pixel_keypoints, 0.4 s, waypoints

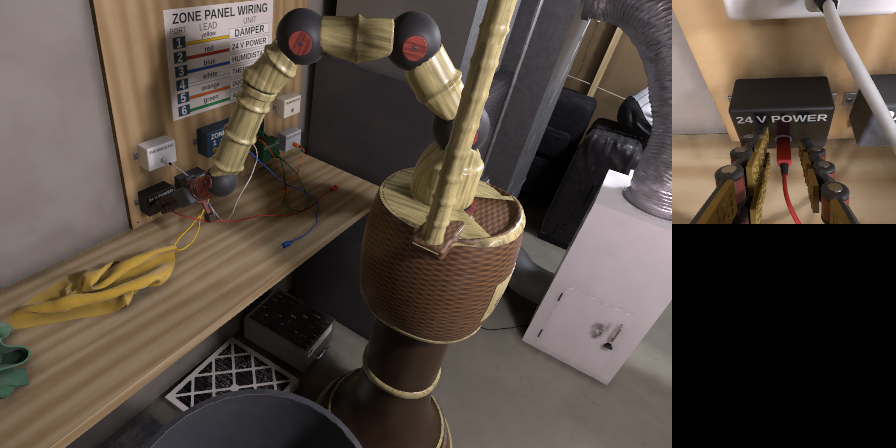R -493 -62 1345, -72 17 67, 56 -43 71, 28. Base. Camera 1738, 12 -81 -58

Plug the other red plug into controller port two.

R380456431355469449372462446 B500500500
